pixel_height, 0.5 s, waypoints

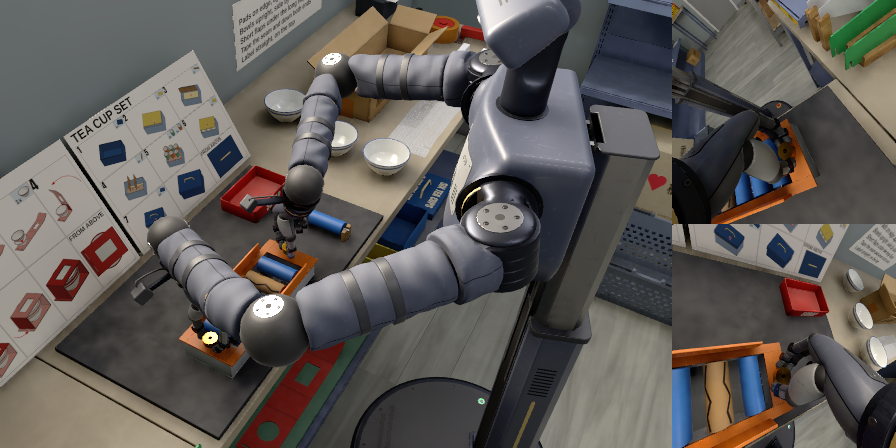R -68 974 983, 7 98 -19, -33 21 92, 21, tips 15 29 125, 24 64 125, 6 65 125, -10 40 64, -21 39 57. L -196 974 744, -18 98 9, -89 -20 42, 21, tips 15 -29 124, 24 -65 125, 6 -65 125, -10 -40 64, -21 -39 57. Base. Camera 1055, 2 68 74, 100 -3 0

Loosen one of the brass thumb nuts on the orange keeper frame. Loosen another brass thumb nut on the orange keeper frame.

R286246081500375500485t501517495i499493498m500492497r500500494l501500496 L210337081500374501485t501488497i499505498m500506498r500500495l500499496 B500500500
